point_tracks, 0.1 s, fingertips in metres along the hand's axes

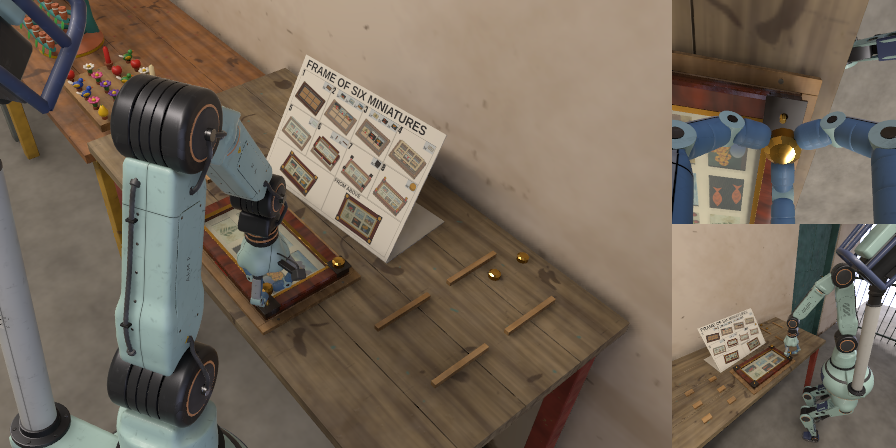R -133 130 1314, -2 72 69, -95 20 -24, 20, tips 0 -19 132, 15 8 132, -16 8 132. Base. Camera 1075, 1 -72 -69
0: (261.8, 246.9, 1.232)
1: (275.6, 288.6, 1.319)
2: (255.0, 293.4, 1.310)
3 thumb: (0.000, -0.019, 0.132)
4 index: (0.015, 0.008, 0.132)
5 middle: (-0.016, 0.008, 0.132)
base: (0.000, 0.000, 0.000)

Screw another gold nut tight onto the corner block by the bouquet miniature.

0: (262.3, 253.1, 1.241)
1: (272.3, 295.0, 1.327)
2: (259.3, 298.0, 1.321)
3 thumb: (0.000, -0.015, 0.130)
4 index: (0.010, 0.008, 0.130)
5 middle: (-0.009, 0.004, 0.128)
